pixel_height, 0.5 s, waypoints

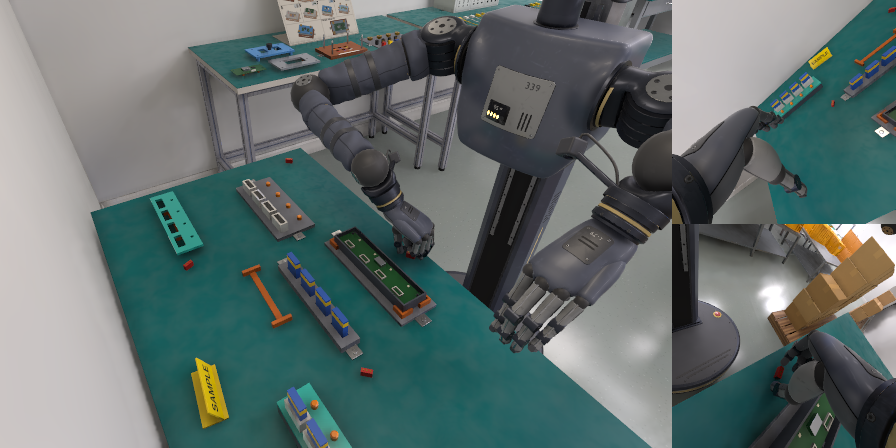R 172 628 657, 0 100 0, 91 0 -42, 17, tips 15 24 125, 15 69 125, 6 44 74, -10 40 66, -21 39 60. L 258 421 334, 0 100 0, 88 0 48, 96, tips 15 12 123, 21 -106 124, 4 -106 125, -13 -107 122, -28 -104 102. Base. Camera 646, 1 64 77, 100 -1 0

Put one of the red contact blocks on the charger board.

R410251018500501500490t500507500i500495500m500500500r500500501l501500500 L533309225500499500500 B500500500
